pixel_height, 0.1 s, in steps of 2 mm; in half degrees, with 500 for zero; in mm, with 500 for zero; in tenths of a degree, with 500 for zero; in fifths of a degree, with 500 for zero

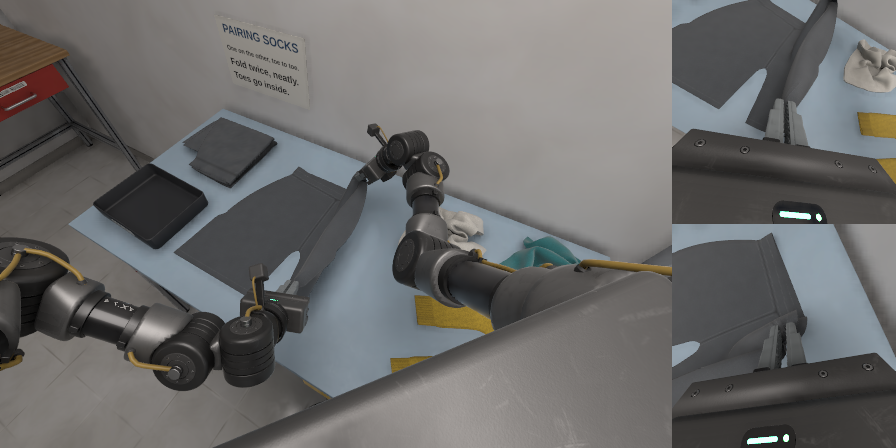R 74 644 644, -45 81 38, 64 -1 77, 8. L -93 588 268, 15 65 74, 98 -2 -17, 4. Base. Head -20 54. Camera 1591, 0 81 59, 100 0 0

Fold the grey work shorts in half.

R353170478501500500497 L274276508502500499498 B500500500
